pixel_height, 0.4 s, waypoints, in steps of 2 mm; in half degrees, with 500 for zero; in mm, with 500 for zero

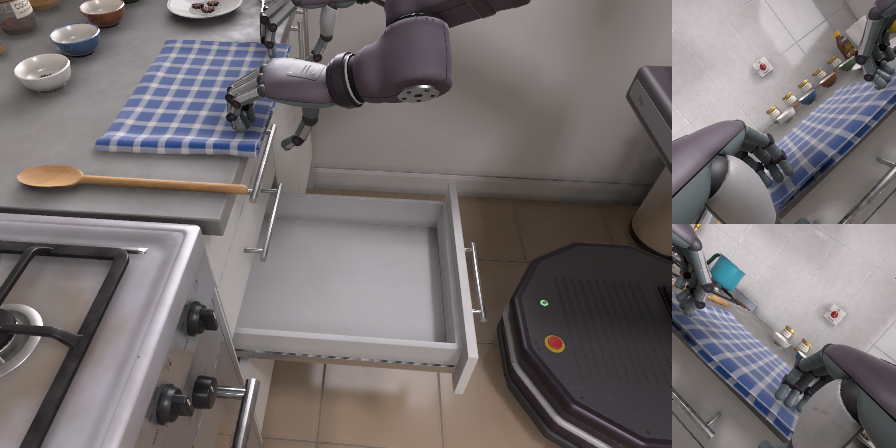R -80 413 793, -48 87 -8, -86 -48 -16, 46, tips 15 11 140, 21 72 141, 4 72 141, -12 73 136, -27 77 121. L -98 415 579, -46 88 14, 83 48 -27, 48, tips 15 -10 140, 21 -72 141, 4 -73 141, -12 -74 136, -27 -77 121. Camera 1334, 0 73 69, 100 0 0

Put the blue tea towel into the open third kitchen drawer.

R280059457495500530498t500501500i500498500m500498500r500499500l500497500 L257129457509496529490t500497500i499501500m500503500r500502500l500503500
